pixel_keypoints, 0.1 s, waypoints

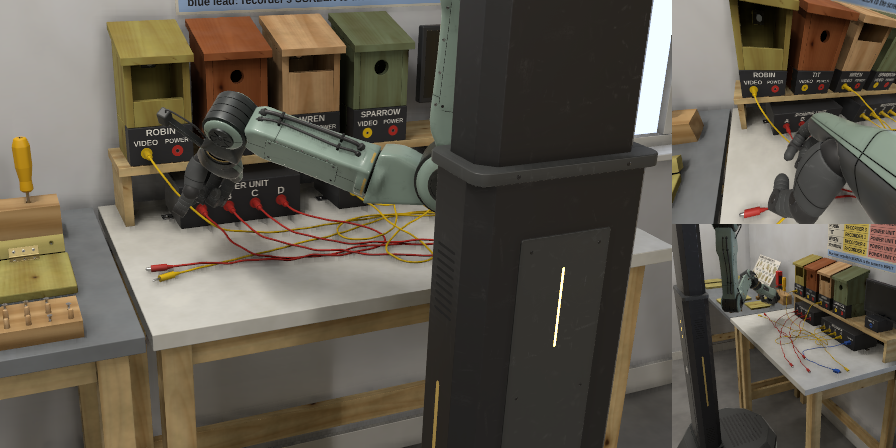R -262 -25 1511, -49 79 37, 21 -31 93, 12, tips 22 34 129, 23 79 130, 8 52 90, -13 49 80. Base. Camera 630, 1 -93 -36

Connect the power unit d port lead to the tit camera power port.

R386420498352509492357499495t500499500i500500500m500500500r500500500 B500500500
